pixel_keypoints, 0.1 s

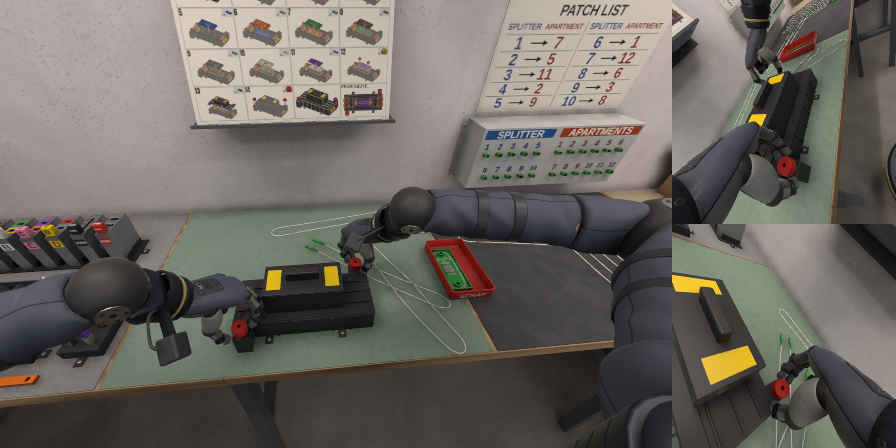R 46 85 605, 1 78 62, -60 -49 63, 32, tips 15 24 124, 23 70 125, 6 71 126, -9 40 64, -22 40 58. L -173 184 482, 0 78 63, -67 46 -58, 32, tips 15 -23 124, 23 -70 125, 6 -70 126, -9 -39 63, -21 -39 58. Base. Head -20 39. Camera 514, 0 -78 -62

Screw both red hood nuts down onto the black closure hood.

R523491503528561514511549492t500500500i500500500m500499500r500500502l501499501 L385587506391673491412632515t500500500i500500500m500499500r500499501l500500501 B500500500
